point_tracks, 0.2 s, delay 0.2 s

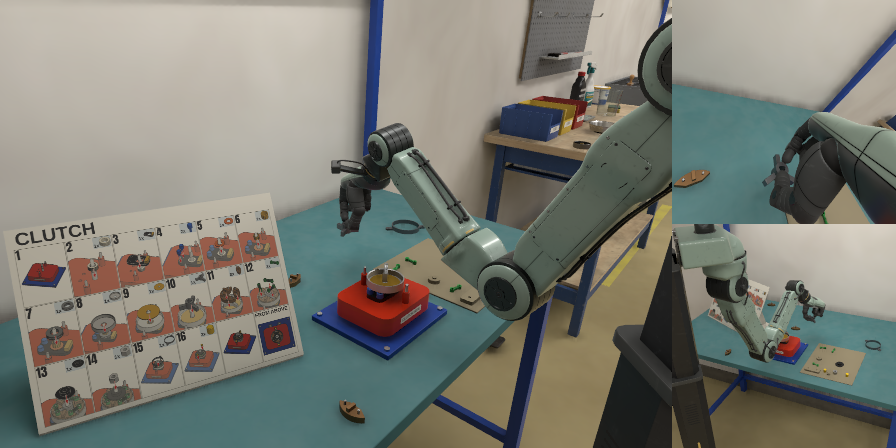R 27 3 1180, -16 90 40, -18 -43 89, 7, tips 22 37 129, 25 71 131, 8 54 76, -14 51 68. Base. Camera 587, 3 -92 -39
0: (355.7, 174.9, 1.131)
1: (347.9, 226.7, 1.168)
2: (345.6, 221.7, 1.191)
3: (0.022, 0.037, 0.129)
4: (0.025, 0.071, 0.131)
5: (0.008, 0.054, 0.076)
6: (-0.014, 0.051, 0.068)
base: (0.000, 0.000, 0.000)

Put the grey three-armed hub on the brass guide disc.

0: (373.5, 174.0, 1.043)
1: (365.0, 229.8, 1.081)
2: (362.2, 225.8, 1.098)
3: (0.023, 0.046, 0.125)
4: (0.026, 0.063, 0.127)
5: (0.008, 0.054, 0.077)
